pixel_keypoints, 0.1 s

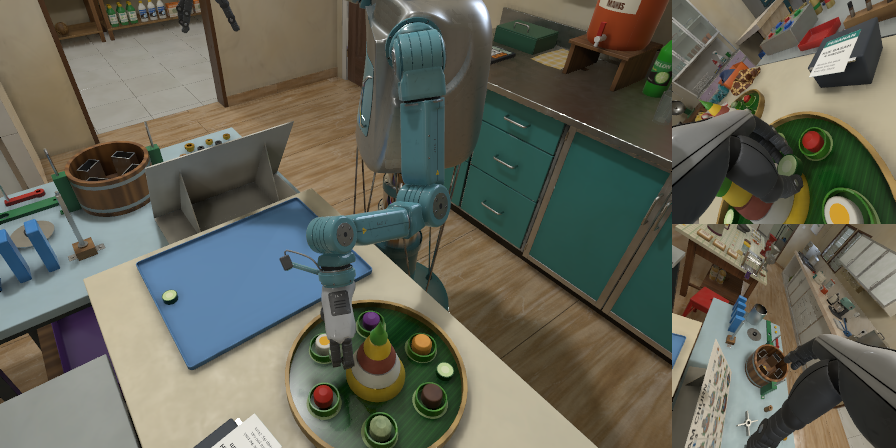R -295 -463 1056, 0 76 65, -100 2 -2, 96, tips 15 -12 123, 21 106 124, 4 106 125. L 1 235 836, 0 75 66, -22 -64 74, 27, tips 15 -26 124, 21 -68 125, 4 -68 125. Base. Camera 813, 0 -76 -65

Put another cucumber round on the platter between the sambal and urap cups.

R364129500 L501658455498707452504730465t501491498i500506499m500502500
